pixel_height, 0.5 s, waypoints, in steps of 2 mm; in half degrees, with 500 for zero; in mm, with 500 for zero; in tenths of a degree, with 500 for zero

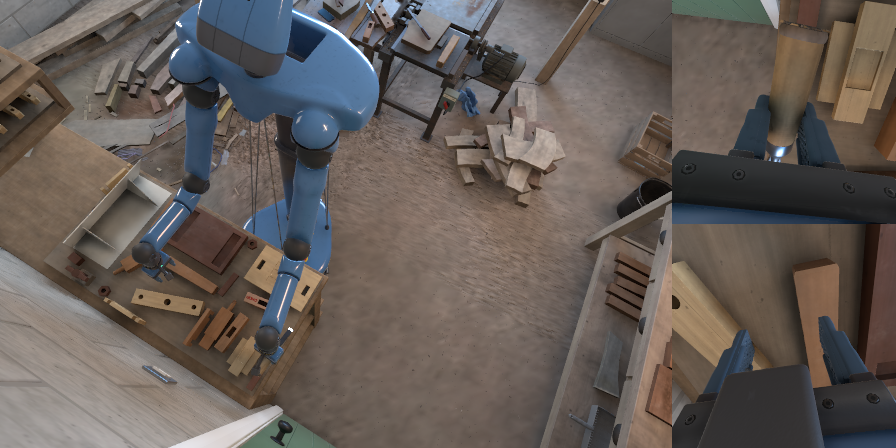R -606 1538 438, -2 100 0, 50 1 86, 68. L -165 1519 113, -5 98 -18, -83 6 56, 30. Base. Camera 2443, 5 92 39, 100 -5 0

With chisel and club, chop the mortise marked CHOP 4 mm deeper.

R164270453500500500500 L269356462500500500470 B490512502
